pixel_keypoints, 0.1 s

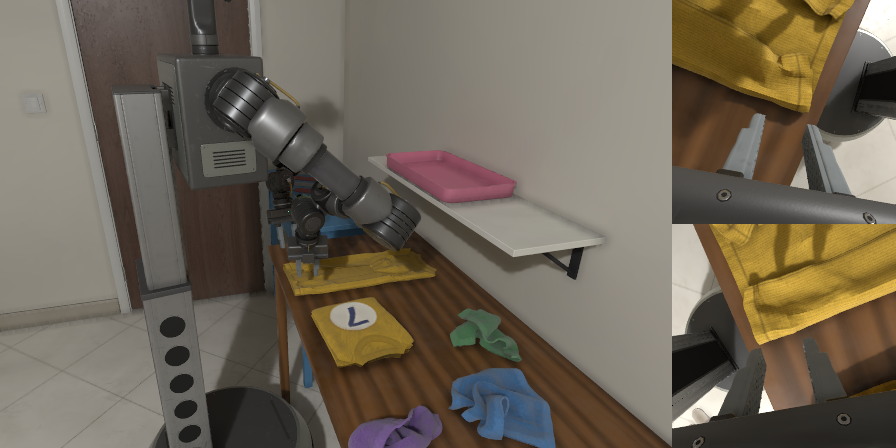R -82 138 1261, -4 77 64, 99 -4 11, 36. L -157 65 1463, 13 98 11, -89 17 -42, 36. Base. Camera 699, 1 -93 -38

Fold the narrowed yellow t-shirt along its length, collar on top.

R467526505458572505477570506 L446478494444533495459528494 B500500500
